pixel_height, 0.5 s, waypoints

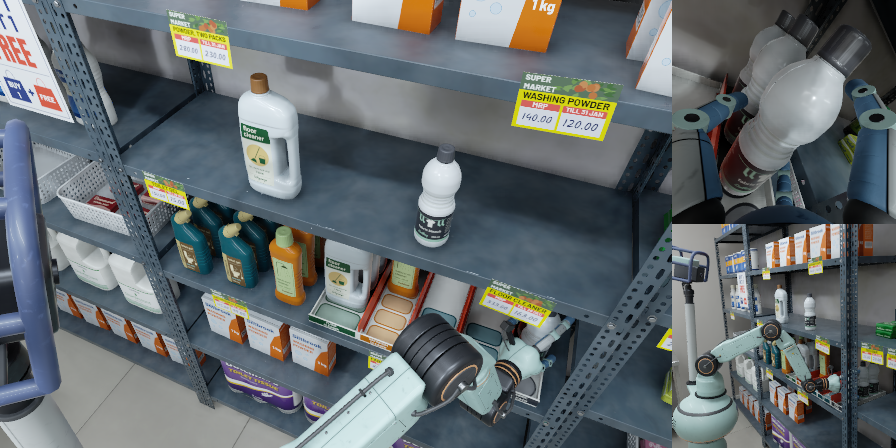R 474 946 638, 71 6 70, 71 -5 -71, 127, tips 0 -53 147, 70 40 147, -69 40 147. Base. Camera 1071, 0 69 72, 100 0 0

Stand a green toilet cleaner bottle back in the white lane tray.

R484369144499439506499t500501499i499500500m501500500 B500500500
